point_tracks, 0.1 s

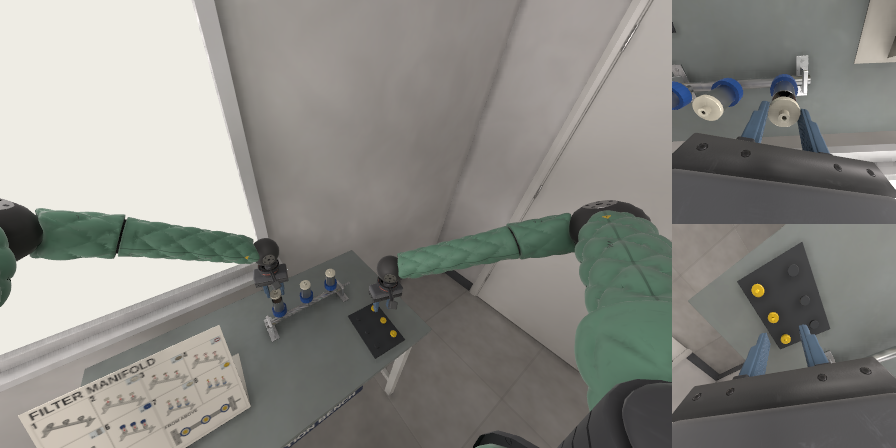R 177 316 859, -1 81 59, -96 15 -22, 42. L -227 257 841, 0 81 59, -96 16 -22, 41. Base. Camera 1710, 0 -81 -59
0: (385.5, 285.2, 0.789)
1: (388.5, 303.6, 0.866)
2: (373.6, 307.4, 0.852)
10: (269.0, 269.6, 0.770)
11: (266.1, 293.4, 0.834)
12: (282.8, 289.7, 0.847)
base: (0.000, 0.000, 0.000)

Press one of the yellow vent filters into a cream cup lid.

0: (395.7, 296.8, 0.786)
1: (397.9, 314.2, 0.863)
2: (383.1, 318.2, 0.850)
10: (269.0, 269.9, 0.770)
11: (267.5, 293.4, 0.835)
12: (281.5, 290.3, 0.846)
